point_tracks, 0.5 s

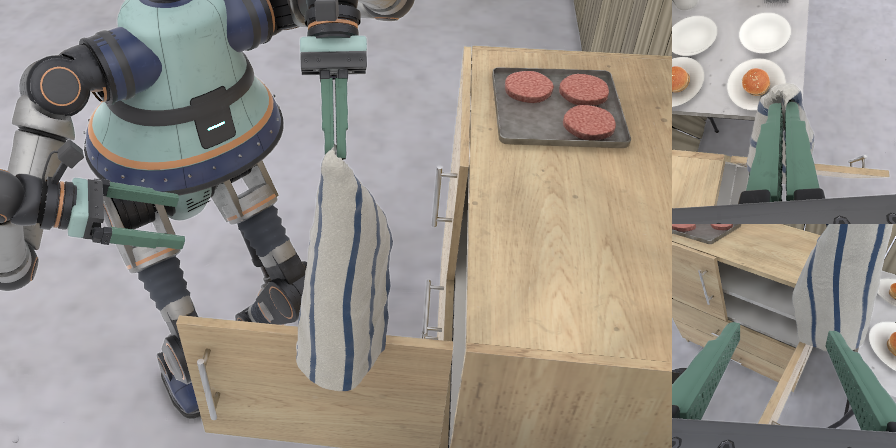R -230 -6 1084, 90 13 42, 24 66 -71, 80. L -1 -92 953, 2 100 -4, -100 2 -1, 2. Camera 1800, -2 -72 -70
0: (82.9, 207.0, 1.033)
1: (168.1, 196.6, 1.119)
2: (174.5, 243.0, 1.048)
10: (332.4, 53.0, 0.958)
11: (325.4, 149.1, 0.953)
12: (343.5, 148.8, 0.953)

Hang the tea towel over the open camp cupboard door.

0: (82.9, 207.0, 1.033)
1: (168.1, 196.5, 1.119)
2: (174.5, 243.0, 1.048)
10: (301.6, 75.9, 0.939)
11: (282.6, 172.1, 0.928)
12: (300.4, 173.5, 0.926)
